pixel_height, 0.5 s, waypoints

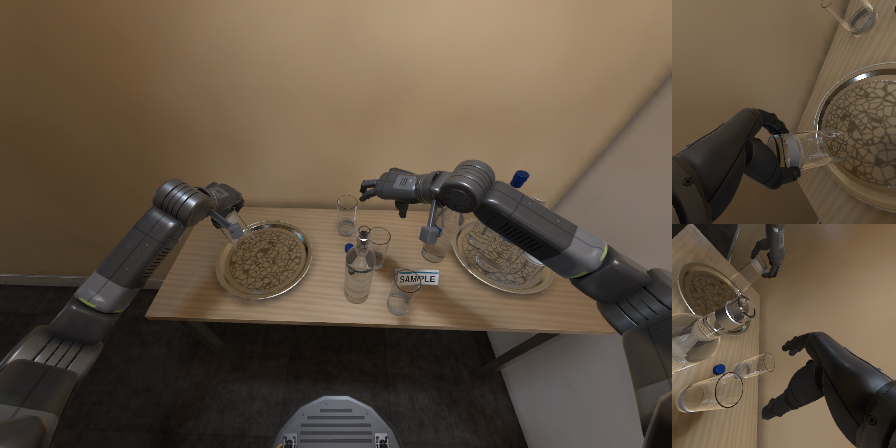R 118 431 457, -3 89 46, -89 -24 40, 93, tips 15 -7 125, 24 101 126, 6 101 126, -10 40 66, -22 39 59. L -297 491 477, -37 90 24, -42 7 -91, 52, tips 16 -14 125, 23 -80 125, 6 -82 125, -11 -43 56, -22 -42 51. Base. Head 0 47. Camera 698, 0 74 67, 100 0 0

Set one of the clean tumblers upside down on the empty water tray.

R385210235510493468500t500499500i500501500m500500500r500500500l500500500 L221219181500500519486t503452482i499526494m499524493r500500500l500500500 B500500500 E500500
